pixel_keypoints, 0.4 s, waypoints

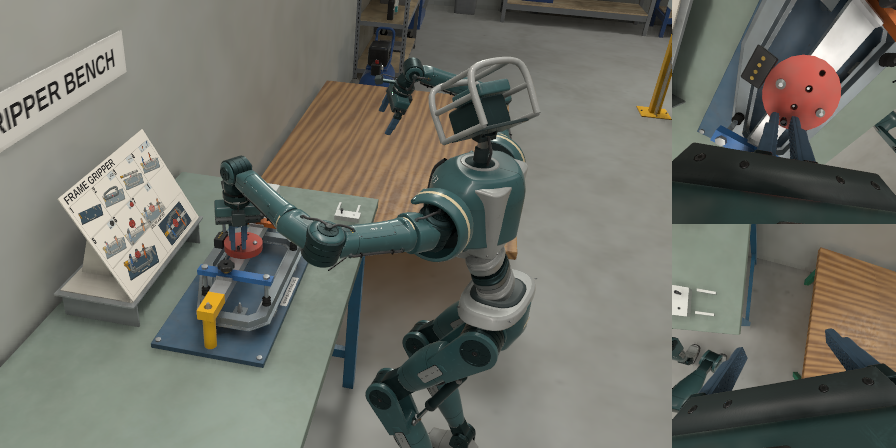R 167 -351 2219, -36 65 67, -12 -75 65, 110. L -249 51 1681, -5 86 50, 98 -6 19, 15. Base. Camera 1086, 5 -86 -51

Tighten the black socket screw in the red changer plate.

R564302500 L401467500406524506398533494 B500500500
